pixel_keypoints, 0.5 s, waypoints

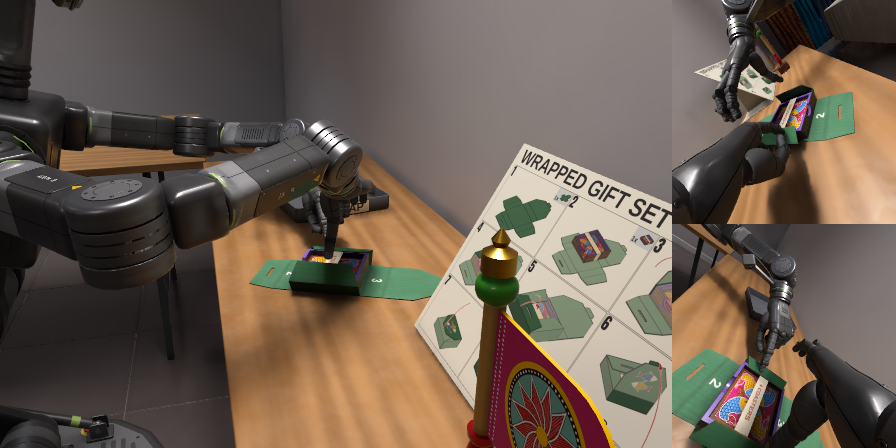R 6 12 990, 6 84 53, 19 -54 82, 96, tips 17 -37 107, 21 129 107, 4 130 108, -12 131 105, -31 125 84. L -24 30 1133, 10 98 14, -39 -9 92, 0, tips 33 -78 95, 29 -111 121, 6 -40 64, -10 -38 58, -22 -37 55. Base. Camera 1211, -2 -94 -35

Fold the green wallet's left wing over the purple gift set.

R498448479497571495510503488t498500499i500500500m500500500r500500501l500500500 L480434501485525504488527504t500500500i499517505m500500501r500500500l500500501 B500500500
